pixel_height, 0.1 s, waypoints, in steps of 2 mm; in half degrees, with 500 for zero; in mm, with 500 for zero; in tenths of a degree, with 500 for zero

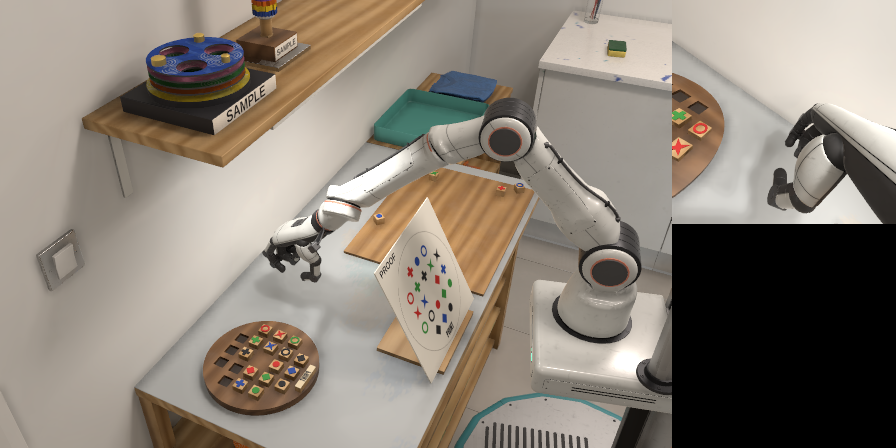R -129 1135 1294, -1 100 0, -88 -1 48, 27, tips 23 33 155, 23 101 157, 9 62 105, -14 57 94, -30 55 84. Base. Camera 1971, -1 60 80, 100 2 0

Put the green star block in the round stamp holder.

R320249421500499499501t500500501i500500500m500500499r500500499l501500500 B500500500
